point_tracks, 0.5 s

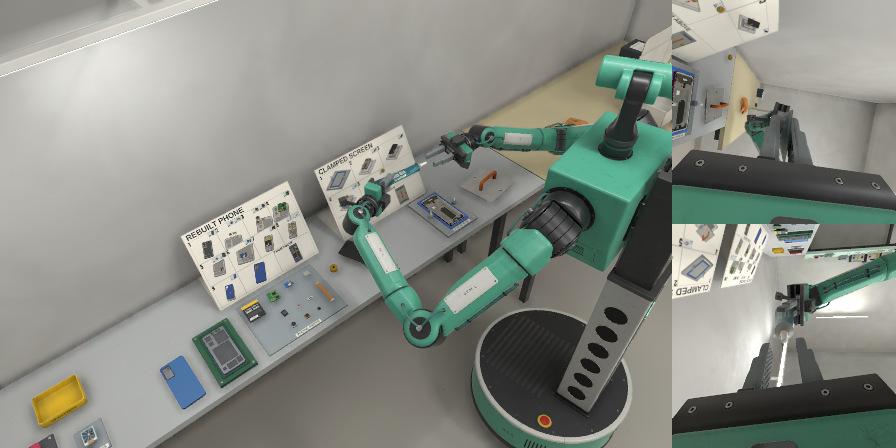R 316 -212 1667, -86 42 -31, 52 66 -54, 30. L 171 -141 1617, 53 -63 56, -8 -70 -71, 10. Base. Camera 1357, -9 -70 -71
0: (460.4, 144.7, 1.704)
1: (427.0, 153.8, 1.680)
2: (436.5, 162.9, 1.654)
10: (370.1, 201.4, 1.550)
11: (388.8, 174.9, 1.607)
12: (388.9, 182.0, 1.628)
base: (0.000, 0.000, 0.000)

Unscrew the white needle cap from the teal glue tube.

0: (452.2, 149.2, 1.695)
1: (418.6, 158.0, 1.670)
2: (428.0, 167.2, 1.643)
10: (370.1, 201.4, 1.551)
11: (388.8, 175.1, 1.608)
12: (388.9, 181.5, 1.627)
